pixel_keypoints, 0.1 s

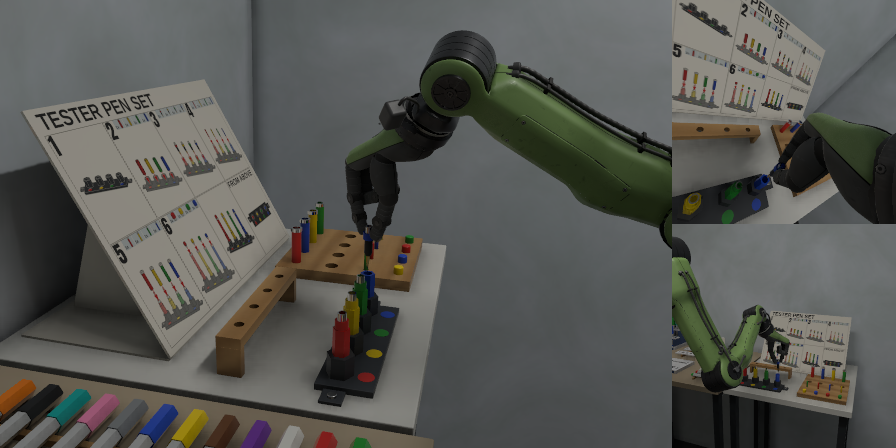R 41 3 743, -4 94 34, -58 -30 76, 3, tips 15 34 124, 16 58 126, 6 45 63, -11 43 56. Camera 1208, 3 -95 -31

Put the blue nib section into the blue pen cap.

R539369503537515506528508501t501509498i501492497m500500500r500500500
